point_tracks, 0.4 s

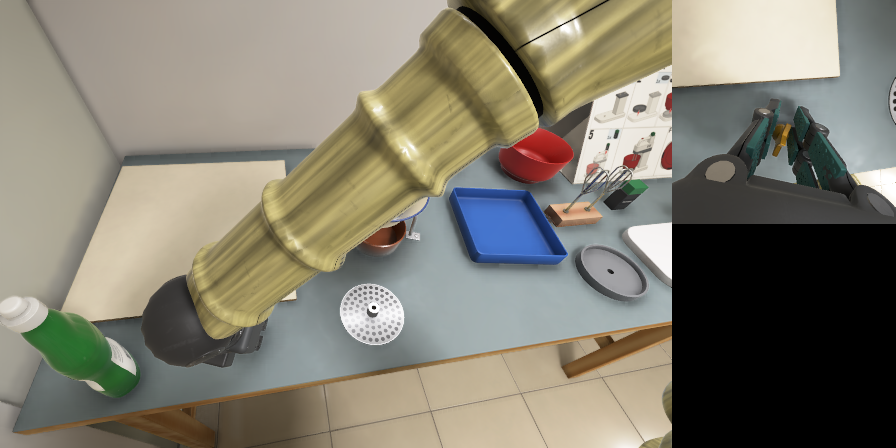R -147 179 524, -1 37 93, 98 21 -7, 21. Base. Camera 555, 8 -65 -76
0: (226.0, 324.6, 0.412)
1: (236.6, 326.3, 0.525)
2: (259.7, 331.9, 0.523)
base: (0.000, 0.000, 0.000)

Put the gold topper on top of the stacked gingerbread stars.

0: (221.3, 309.6, 0.380)
1: (233.8, 315.2, 0.492)
2: (257.1, 320.1, 0.490)
